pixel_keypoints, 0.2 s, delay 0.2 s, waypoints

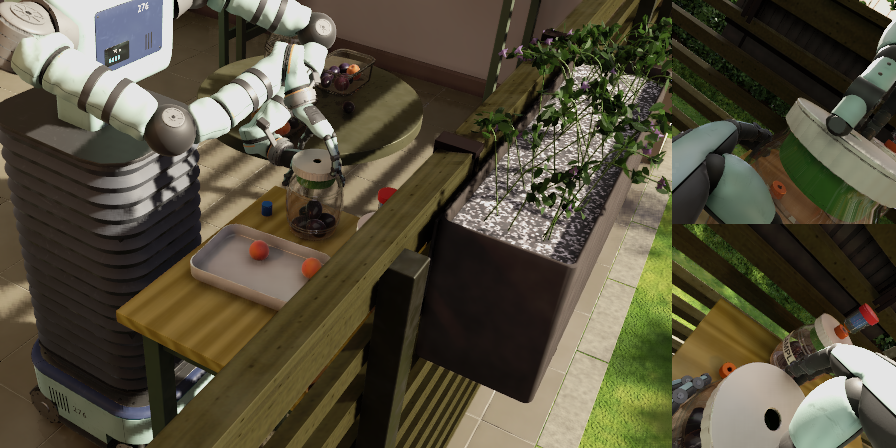R -34 -131 1508, -7 81 59, 67 47 -57, 81, tips 14 -20 99, 18 92 103, 3 92 104. L -46 -86 1561, 18 71 -68, -98 5 -21, 81, tips 13 21 98, 18 -100 98, 3 -100 99. Base. Camera 939, 8 -81 -58

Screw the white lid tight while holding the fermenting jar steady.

R487319500457396479507401520t497495496i500511492m500511493 L468383500453439500500436500t500500500i500500500m500500500 B500500500
